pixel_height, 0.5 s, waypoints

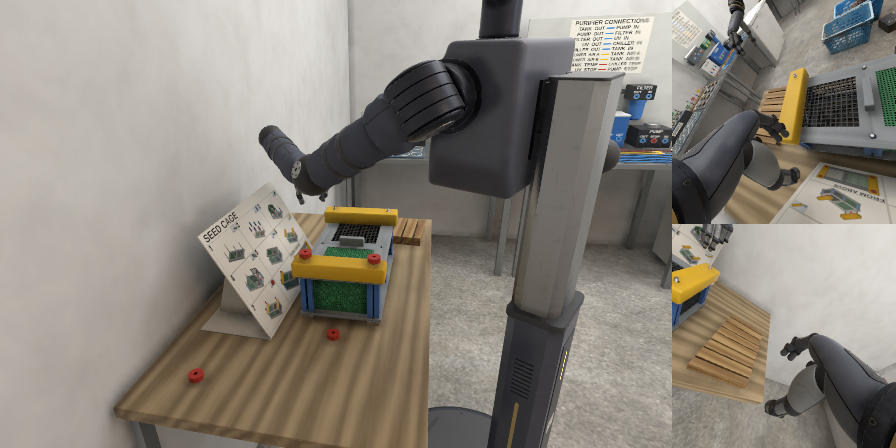R 389 410 1400, -26 96 12, -87 -29 40, 75, tips 14 2 125, 24 91 126, 7 92 125, -9 40 66, -21 39 59. L -88 429 1195, 0 100 -1, -92 0 -39, 50, tips 15 -14 124, 23 -79 125, 7 -80 125, -10 -40 66, -21 -39 60. Base. Camera 647, -1 40 92, 100 3 0

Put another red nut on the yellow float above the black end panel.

R450168238500500500501t500500500i500500500m500500500r500500500l500500500 L311193235500499500501t501501500i500500500m500500500r500500499l500500499 B500500500
